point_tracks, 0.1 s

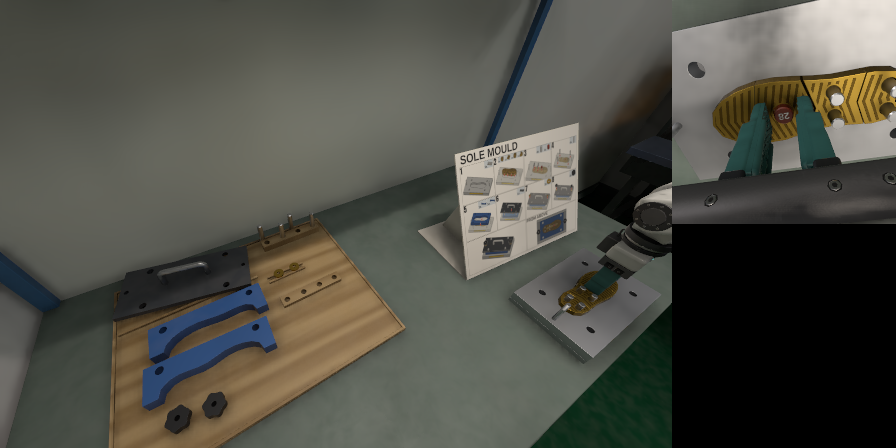R 571 129 580, 1 74 67, -88 32 -35, 27. Base. Head -35 42. Camera 539, 0 -74 -67
0: (640.5, 244.6, 0.499)
1: (604.0, 278.4, 0.588)
2: (592.5, 287.0, 0.572)
base: (0.000, 0.000, 0.000)
head: (-0.609, 0.735)

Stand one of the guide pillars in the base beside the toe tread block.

0: (642.2, 242.8, 0.496)
1: (605.2, 277.0, 0.585)
2: (593.7, 285.7, 0.569)
head: (-0.607, 0.735)
